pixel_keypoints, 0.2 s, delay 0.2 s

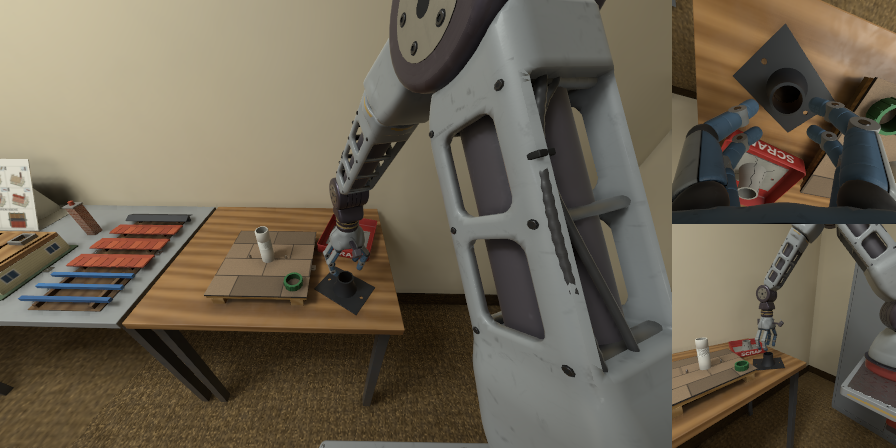R 30 124 680, 0 79 61, -95 18 -24, 55, tips 18 -35 146, 18 35 147, -18 36 147, -18 -35 146. Base. Camera 1406, 0 -80 -60

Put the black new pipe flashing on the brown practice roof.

R510520493518561491498568494t500500500i500501500m500500500r500500500 B500500500
